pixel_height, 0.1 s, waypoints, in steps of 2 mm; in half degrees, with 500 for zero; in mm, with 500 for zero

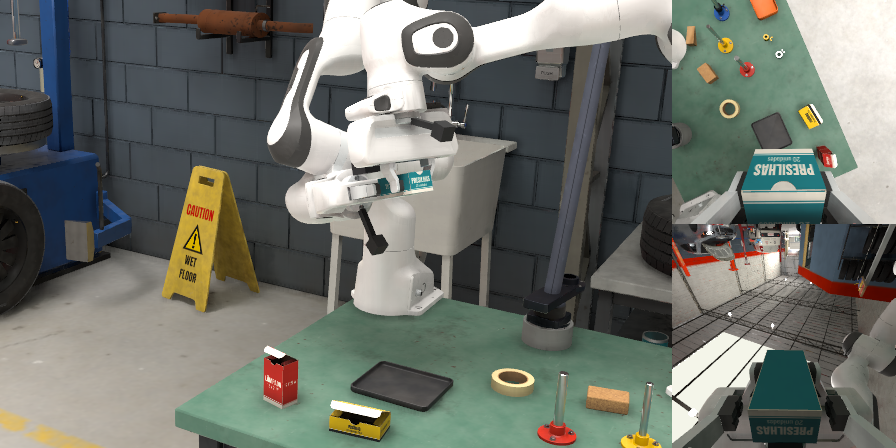R 105 348 1431, 56 -32 -76, 81 0 59, 70. L 131 332 1397, 20 94 -28, -80 -1 -59, 46. Camera 1525, 1 28 96, 100 -3 0

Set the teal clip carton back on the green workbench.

R366190577500500500500 L425208573505488505490
